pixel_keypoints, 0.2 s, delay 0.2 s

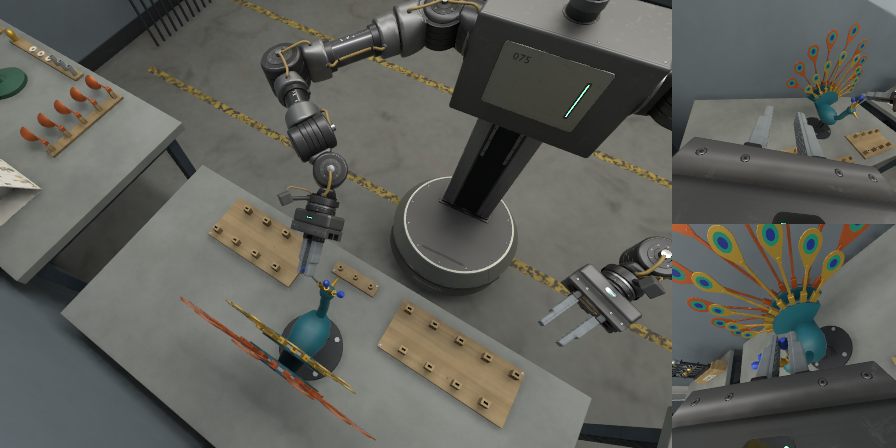R -62 94 783, -23 97 1, -68 -17 71, 13. L 382 185 656, -82 58 -2, -54 -75 39, 30. Base. Camera 1031, -4 -44 -90

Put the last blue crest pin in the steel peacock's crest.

R484483498475570501466565496 L771597500
